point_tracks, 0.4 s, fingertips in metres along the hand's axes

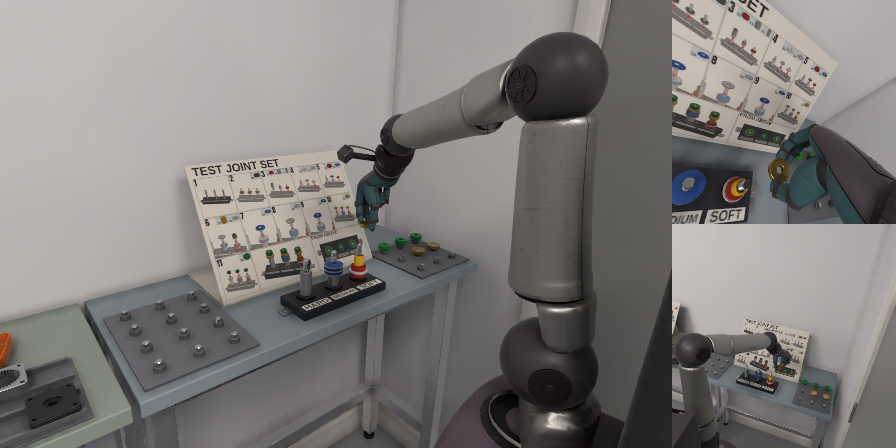R 72 -5 964, -2 95 32, -27 -32 91, 28, tips 15 25 124, 24 69 125, 6 68 125, -10 42 56, -22 42 51. Base. Camera 428, 3 -95 -32
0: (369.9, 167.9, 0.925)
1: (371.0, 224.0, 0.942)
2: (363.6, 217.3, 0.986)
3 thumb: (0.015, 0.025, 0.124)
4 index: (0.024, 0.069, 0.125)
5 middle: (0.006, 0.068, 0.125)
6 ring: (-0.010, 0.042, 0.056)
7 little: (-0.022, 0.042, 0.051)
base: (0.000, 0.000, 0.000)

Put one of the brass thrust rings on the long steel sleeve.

0: (331.7, 175.5, 0.847)
1: (333.9, 235.2, 0.871)
2: (326.6, 230.1, 0.900)
3 thumb: (0.016, 0.032, 0.123)
4 index: (0.023, 0.064, 0.124)
5 middle: (0.006, 0.066, 0.125)
6 ring: (-0.010, 0.043, 0.055)
7 little: (-0.021, 0.041, 0.052)
